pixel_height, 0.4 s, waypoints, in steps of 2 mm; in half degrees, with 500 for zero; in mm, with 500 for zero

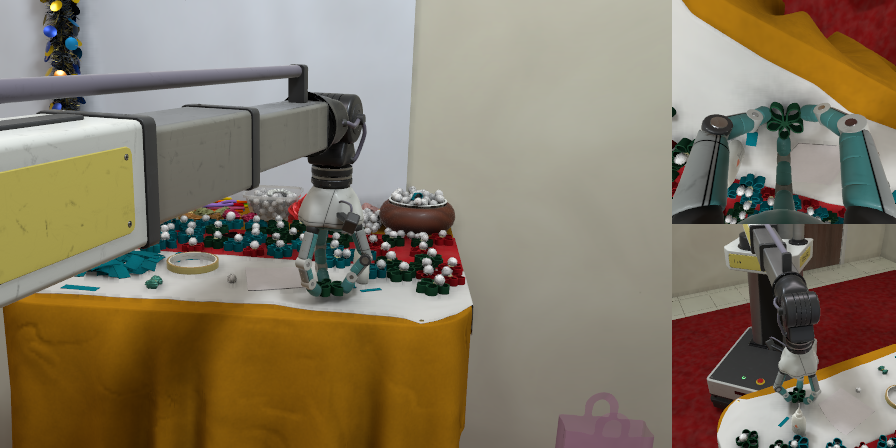R -2 346 988, 0 100 0, -98 0 21, 38, tips 0 -25 147, 25 15 146, -24 13 146. Camera 1142, 1 25 97, 100 -2 0

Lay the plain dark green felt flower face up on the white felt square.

R329269408500500500485t500503499i497498499m503499499
